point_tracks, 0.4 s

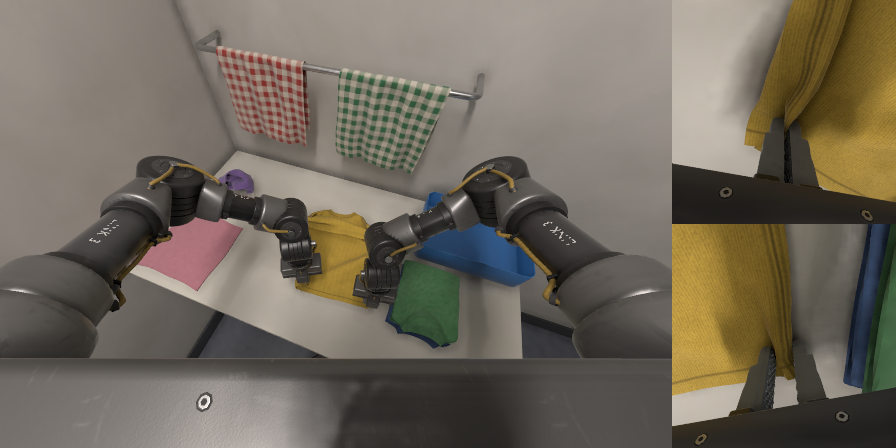R 104 229 744, 0 56 83, 97 20 -13, 18. L -96 171 777, 0 56 83, 99 -10 7, 3. Base. Head 0 56. Camera 759, 0 -56 -83
0: (374.9, 285.4, 0.644)
1: (363.3, 297.9, 0.746)
2: (375.8, 300.9, 0.741)
10: (299.7, 260.8, 0.678)
11: (308.0, 277.1, 0.778)
12: (300.6, 277.9, 0.776)
base: (0.000, 0.000, 0.000)
head: (0.001, 0.977)

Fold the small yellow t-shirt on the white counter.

0: (373.6, 285.1, 0.647)
1: (363.7, 298.3, 0.748)
2: (373.0, 300.5, 0.744)
10: (299.8, 260.7, 0.678)
11: (307.7, 277.1, 0.778)
12: (301.0, 277.9, 0.777)
